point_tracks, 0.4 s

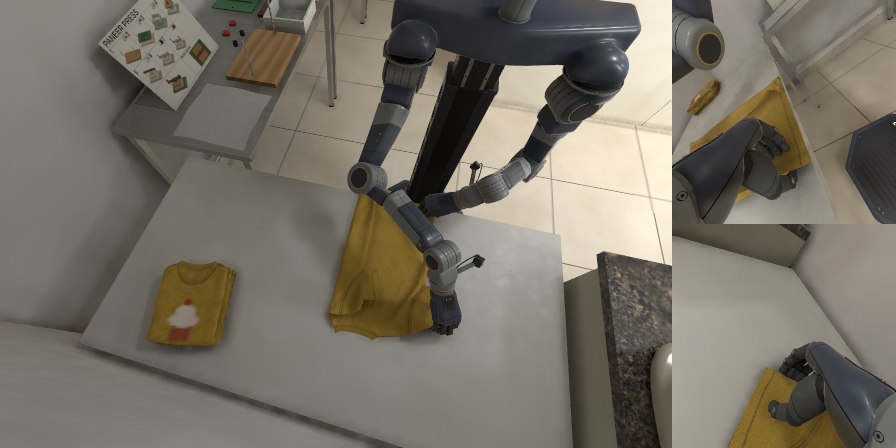R 308 262 894, 2 42 91, 27 88 -40, 44, tips 15 17 124, 21 76 125, 4 76 125, -13 77 122, -28 79 109. L 322 -35 1040, 2 44 90, 99 14 -9, 31, tips 15 -25 124, 21 -71 125, 4 -72 125, -12 -71 121, -28 -73 109. Base. Camera 943, -3 -44 -90
0: (454.4, 305.7, 0.785)
1: (436.1, 302.0, 0.907)
2: (445.0, 323.7, 0.881)
3: (0.015, 0.017, 0.124)
4: (0.021, 0.076, 0.125)
5: (0.004, 0.076, 0.125)
6: (-0.013, 0.077, 0.122)
7: (-0.028, 0.079, 0.109)
10: (440.0, 194.0, 0.933)
11: (437.6, 213.7, 1.038)
12: (422.2, 211.7, 1.043)
13: (0.015, -0.025, 0.124)
14: (0.021, -0.071, 0.125)
15: (0.004, -0.072, 0.125)
16: (-0.012, -0.071, 0.121)
17: (-0.028, -0.073, 0.109)
base: (0.000, 0.000, 0.000)

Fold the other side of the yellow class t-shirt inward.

0: (453.6, 306.1, 0.790)
1: (435.7, 302.8, 0.911)
2: (444.1, 323.5, 0.886)
3: (0.015, 0.019, 0.124)
4: (0.021, 0.074, 0.125)
5: (0.004, 0.074, 0.125)
6: (-0.013, 0.075, 0.122)
7: (-0.028, 0.077, 0.109)
10: (439.5, 195.1, 0.938)
11: (437.2, 214.7, 1.043)
12: (421.8, 212.6, 1.048)
13: (0.015, -0.024, 0.125)
14: (0.021, -0.070, 0.125)
15: (0.004, -0.071, 0.125)
17: (-0.028, -0.072, 0.109)
